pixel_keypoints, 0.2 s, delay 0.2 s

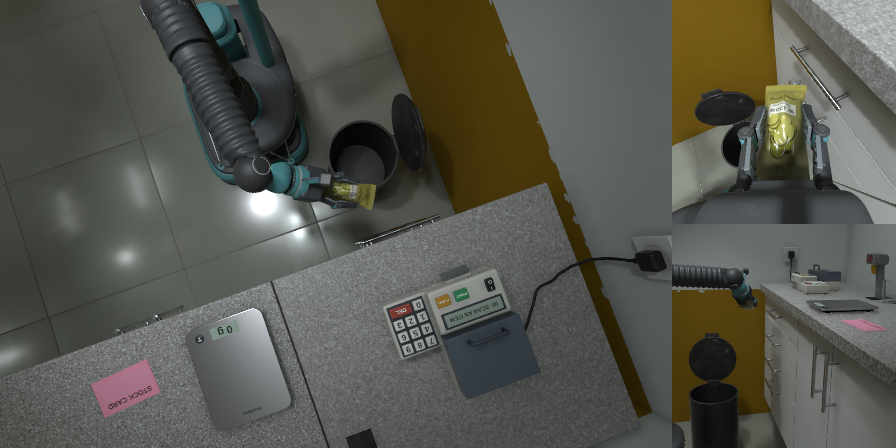R 32 -71 915, 83 13 54, -9 99 -9, 42. Camera 1733, 1 -5 -100

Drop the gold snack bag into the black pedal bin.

R477427598517414595519446596
